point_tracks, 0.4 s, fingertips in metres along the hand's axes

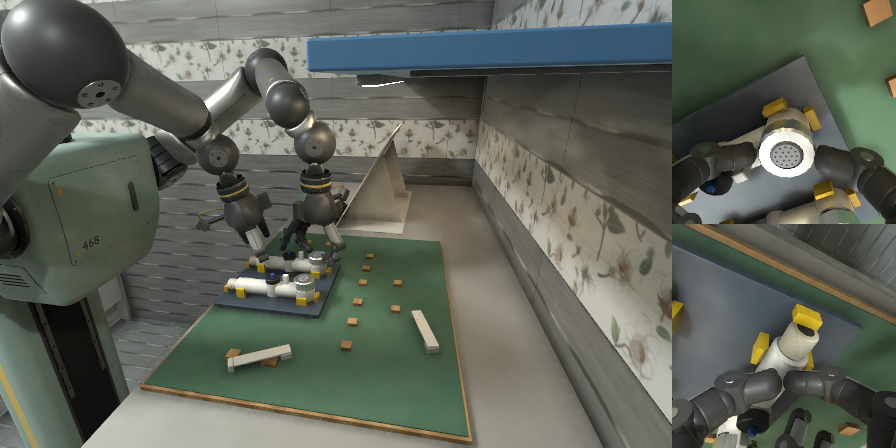R -155 70 771, 28 86 44, -32 -35 88, 0, tips 0 -11 128, 23 98 133, 0 7 128, -23 96 135. L -39 68 745, 0 92 40, 71 28 -65, 36, tips 0 29 129, 23 -88 140, 0 -25 130, -23 -87 140. Base. Camera 397, -2 -93 -37
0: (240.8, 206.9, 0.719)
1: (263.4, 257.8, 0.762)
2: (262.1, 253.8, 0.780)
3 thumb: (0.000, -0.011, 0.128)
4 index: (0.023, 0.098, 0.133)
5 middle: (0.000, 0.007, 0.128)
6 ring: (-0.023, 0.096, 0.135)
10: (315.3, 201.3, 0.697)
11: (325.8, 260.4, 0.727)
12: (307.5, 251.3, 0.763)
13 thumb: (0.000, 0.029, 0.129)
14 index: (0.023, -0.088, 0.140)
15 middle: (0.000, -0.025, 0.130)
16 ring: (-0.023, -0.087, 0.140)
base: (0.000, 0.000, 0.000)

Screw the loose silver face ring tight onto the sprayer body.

0: (240.9, 207.6, 0.719)
1: (263.5, 258.7, 0.762)
2: (262.1, 254.3, 0.781)
3 thumb: (0.000, -0.010, 0.128)
4 index: (0.023, 0.101, 0.131)
5 middle: (0.000, 0.009, 0.130)
6 ring: (-0.023, 0.100, 0.132)
10: (315.3, 201.2, 0.698)
11: (321.5, 259.2, 0.731)
12: (312.0, 252.0, 0.760)
13 thumb: (0.000, 0.023, 0.128)
14 index: (0.023, -0.101, 0.131)
15 middle: (0.000, -0.017, 0.128)
16 ring: (-0.023, -0.103, 0.130)
